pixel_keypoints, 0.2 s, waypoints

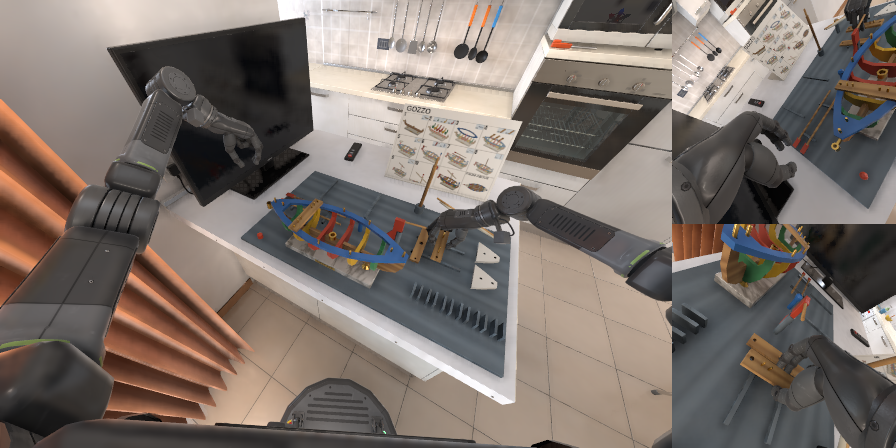R 320 57 680, 0 68 74, -87 -36 33, 24, tips 15 28 124, 24 67 125, 6 67 126, -10 41 59, -22 41 53. L -256 -184 651, 0 68 73, -84 40 -37, 25, tips 15 -27 124, 24 -66 125, 6 -67 125, -10 -41 66, -21 -39 60. Base. Head 3 47. Camera 1486, 0 -68 -73

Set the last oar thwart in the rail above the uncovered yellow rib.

R628460427616511439605505433t501507499i500498500m500497499r500500500l500500500 L398341499405407501417402496t500500500i500500500m500501500r500500500l500500500 B500500500 E500500
